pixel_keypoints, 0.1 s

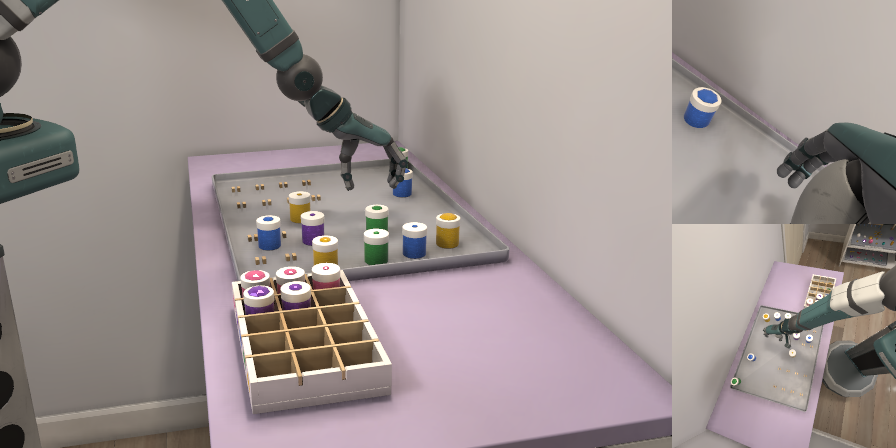R 63 -78 1333, 6 88 47, 99 -12 9, 61, tips 15 9 124, 21 85 125, 4 85 126. Base. Camera 504, -2 -93 -37

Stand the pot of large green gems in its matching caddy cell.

R537331537520425538559417539t500500500i500500500m500500500 B500500500
